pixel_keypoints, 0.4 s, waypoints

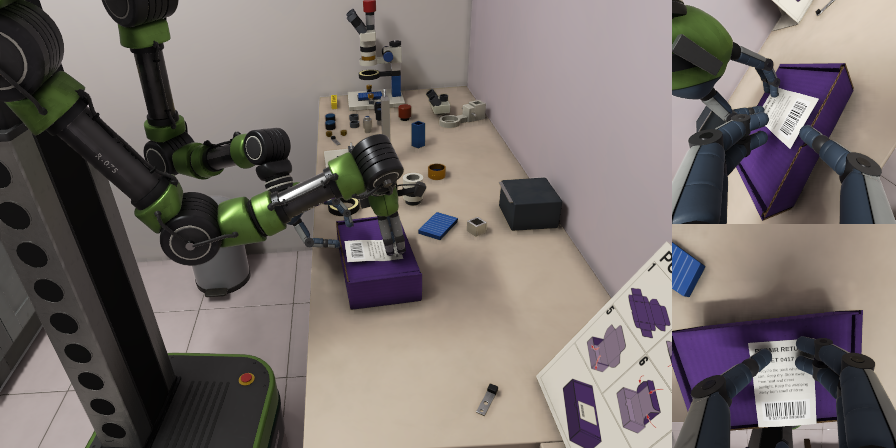R 118 39 1111, 23 82 52, 8 52 -85, 25, tips 0 -22 145, 12 22 147, -12 19 146. L 8 17 1117, 85 53 1, -53 85 -1, 34, tips 0 26 145, 12 -25 146, -12 -25 147. Base. Camera 1482, -8 -84 -53

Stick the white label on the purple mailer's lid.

R534449499544520489546528508t500526490i500480493m500480494 L436467514479522516489497513t500494500i500507500m500507500 B500500500
